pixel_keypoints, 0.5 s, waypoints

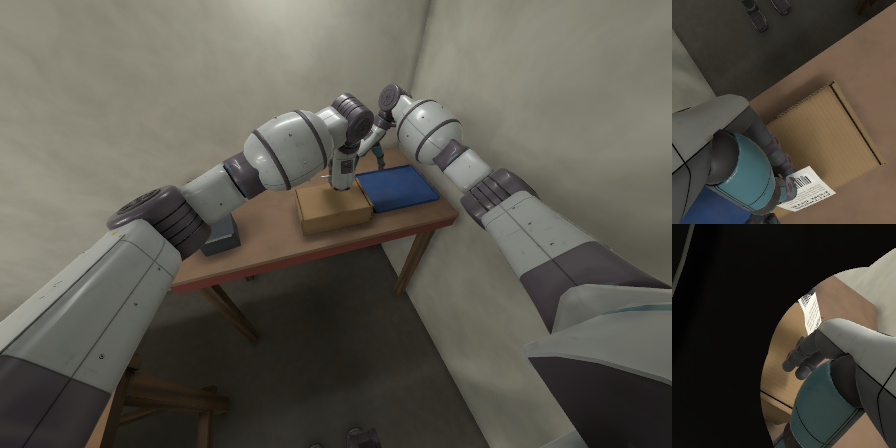R 115 -200 870, 13 64 76, -95 30 -8, 101, tips 22 -3 154, 30 118 155, 6 118 154. L -10 -161 765, -22 -13 97, -20 -96 -18, 0, tips 22 -47 153, 30 -63 155, 6 -64 154. Base. Camera 664, 0 -67 -75

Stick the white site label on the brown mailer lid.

R528378501543414501514427501t499500500i500500500m500500501 L505452557497448549498456548t501490496i500506498m500504498 B500500500
